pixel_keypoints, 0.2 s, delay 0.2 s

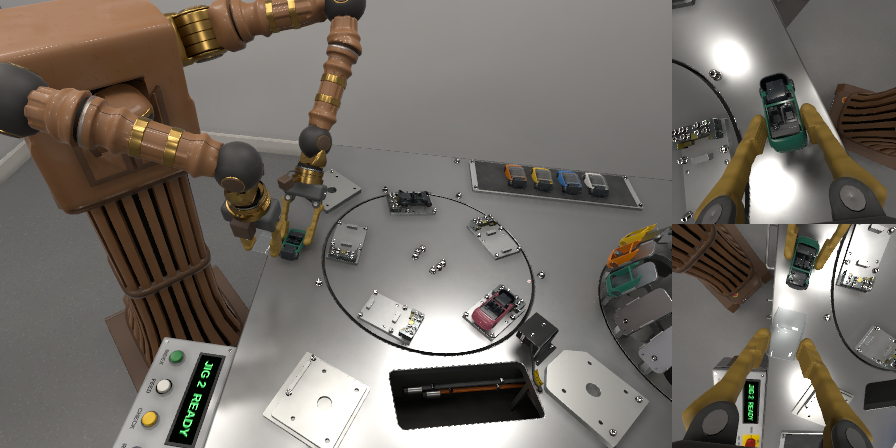R -134 36 800, 3 56 83, 96 22 -18, 35. L -88 25 977, -21 97 13, -95 -23 20, 41. Camera 726, 3 -71 -70

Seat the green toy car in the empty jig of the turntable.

R417465511417520509442528510 L470428488451504486467511490
